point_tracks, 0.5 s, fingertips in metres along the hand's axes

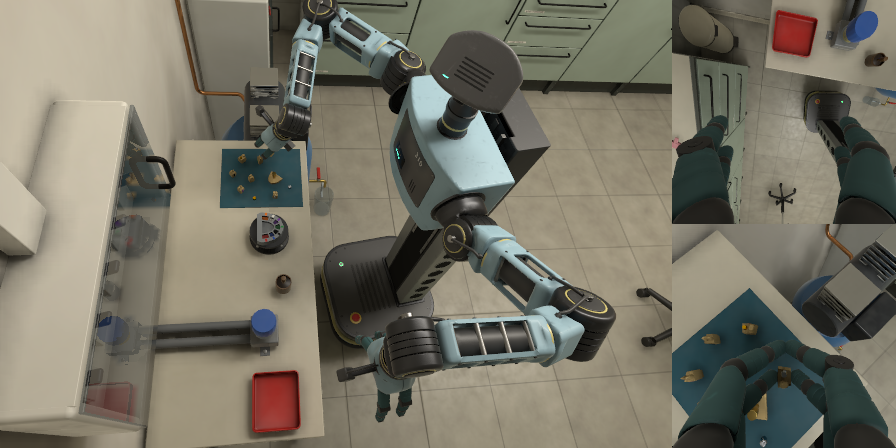R -205 -231 1301, -46 14 88, 61 -67 43, 0, tips 19 -5 131, 19 8 131, -19 14 131, -19 -14 131. L 77 263 774, -11 46 88, -24 -87 42, 112, tips 19 66 131, 19 -66 131, -19 -66 131, -19 66 131. Base. Camera 1133, 12 -46 -88
0: (279.6, 131.6, 1.196)
1: (263.2, 146.9, 1.297)
2: (267.8, 142.8, 1.306)
3 thumb: (0.019, -0.005, 0.131)
4 index: (0.019, 0.008, 0.131)
5 middle: (-0.019, 0.014, 0.131)
6 ring: (-0.019, -0.014, 0.131)
10: (394.8, 360.2, 0.669)
11: (368.6, 336.0, 0.802)
12: (389.8, 412.5, 0.747)
13 thumb: (0.019, 0.066, 0.131)
14 index: (0.019, -0.066, 0.131)
15 middle: (-0.019, -0.066, 0.131)
16 ring: (-0.019, 0.066, 0.131)
base: (0.000, 0.000, 0.000)

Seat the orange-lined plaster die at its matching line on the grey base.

0: (269.4, 146.3, 1.134)
1: (263.2, 154.5, 1.249)
2: (270.2, 153.5, 1.254)
3 thumb: (0.019, -0.003, 0.130)
4 index: (0.019, 0.004, 0.129)
5 middle: (-0.019, 0.010, 0.129)
6 ring: (-0.019, -0.010, 0.129)
10: (394.5, 360.9, 0.669)
11: (368.4, 336.5, 0.802)
12: (389.6, 413.0, 0.747)
